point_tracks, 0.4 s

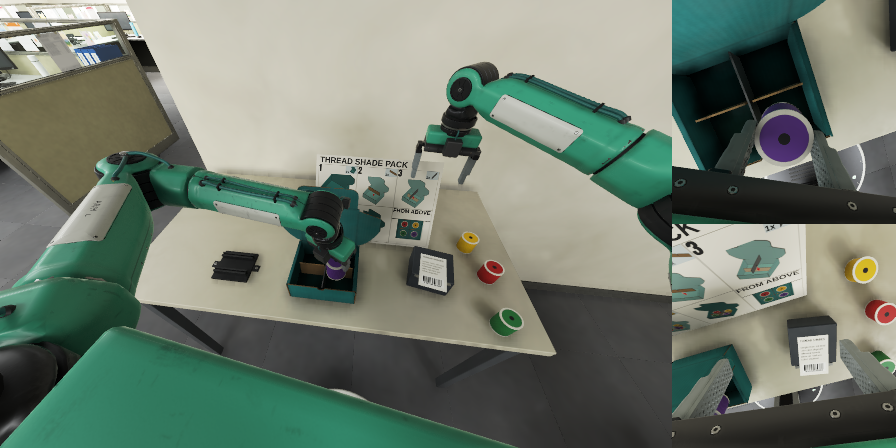R 267 -128 591, 0 69 72, 97 17 -17, 110. L 0 98 600, 13 56 82, 80 43 -42, 54. Base. Head 14 46. Camera 653, 0 -69 -72
0: (453.7, 129.2, 0.504)
1: (411.1, 171.1, 0.602)
2: (462.7, 177.9, 0.580)
10: (328.1, 237.0, 0.501)
11: (346.4, 266.7, 0.584)
12: (324.1, 252.9, 0.615)
base: (0.000, 0.000, 0.000)
head: (0.244, 0.804)

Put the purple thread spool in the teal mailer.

0: (453.3, 129.8, 0.505)
1: (410.7, 171.6, 0.602)
2: (462.3, 178.3, 0.580)
10: (331.6, 239.4, 0.499)
11: (347.9, 268.0, 0.584)
12: (328.5, 255.7, 0.611)
